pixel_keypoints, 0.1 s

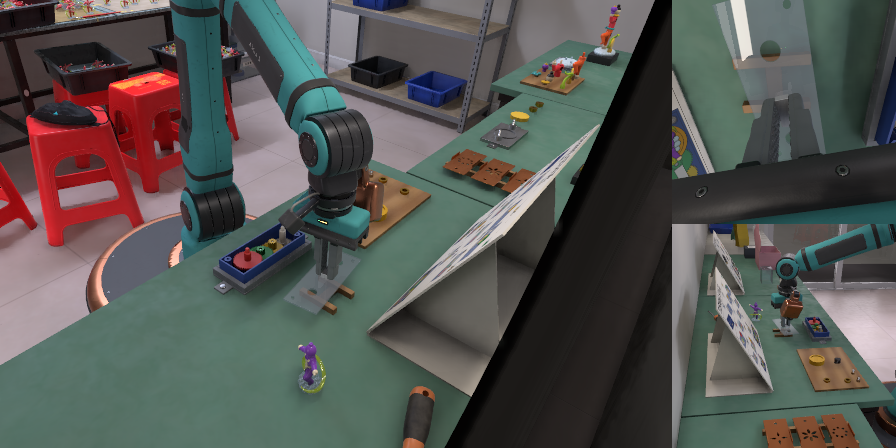R -14 73 808, -6 82 57, -88 -32 36, 11. Camera 570, 6 -82 -57

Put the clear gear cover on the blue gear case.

R476432496478531499468524495
